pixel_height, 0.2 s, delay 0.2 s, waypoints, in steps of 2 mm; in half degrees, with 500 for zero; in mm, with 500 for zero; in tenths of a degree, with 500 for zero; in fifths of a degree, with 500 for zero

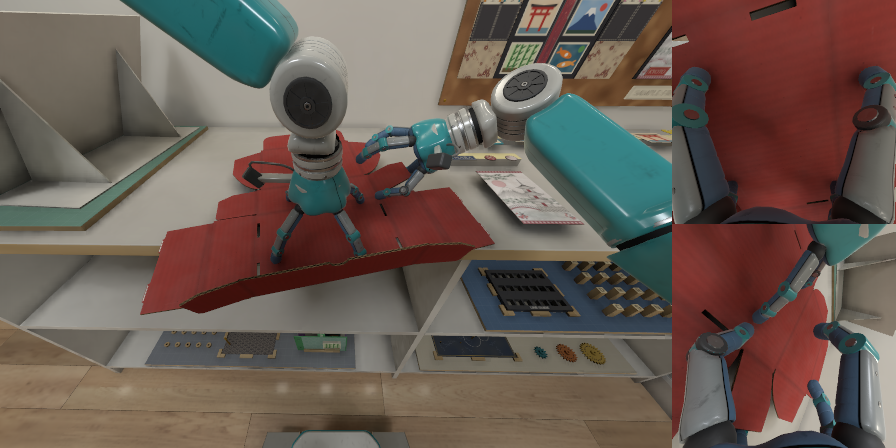R 73 198 370, -81 55 22, -12 -52 84, 86, tips 0 -50 124, 49 0 123, 0 50 123, -49 0 123. L -22 258 273, 0 99 15, -68 -11 73, 126, tips 0 90 111, 89 0 112, 0 -90 112, -90 0 112. Base. Head 0 42. Camera 1064, 0 67 74, 100 0 0

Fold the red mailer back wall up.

R377175429517481493501t500500500i500500500m500500500r501500499 L321230400488499501500t500500500i498500501m500503501r502500501 B500500500
